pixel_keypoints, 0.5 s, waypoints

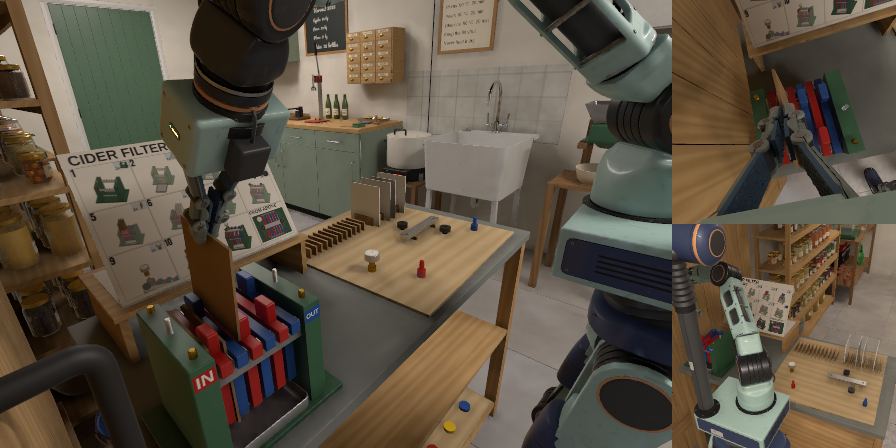R -159 1 439, -38 62 69, 70 -30 65, 3. Base. Camera 486, -4 -92 -38

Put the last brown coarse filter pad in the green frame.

R387424518365531518378524511 B501499500
